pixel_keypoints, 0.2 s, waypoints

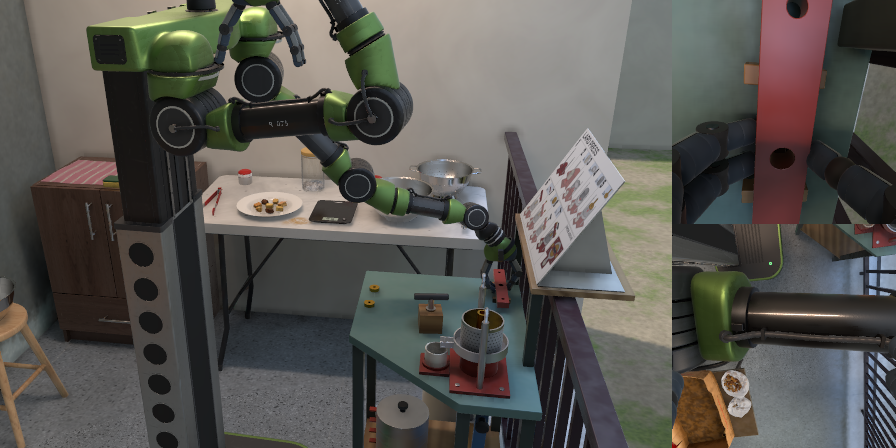R -136 -298 1165, 1 92 40, 98 7 -18, 126, tips 0 -75 146, 12 74 147, -12 74 147. L 480 179 1903, 13 92 38, 98 -5 -20, 26, tips 0 20 144, 12 -23 146, -12 -23 146. Base. Camera 1762, -1 -92 -40

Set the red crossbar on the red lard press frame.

R419145500384247500462250500 L662529498668584498658585497t500470484i500525491m500526490 B500500500
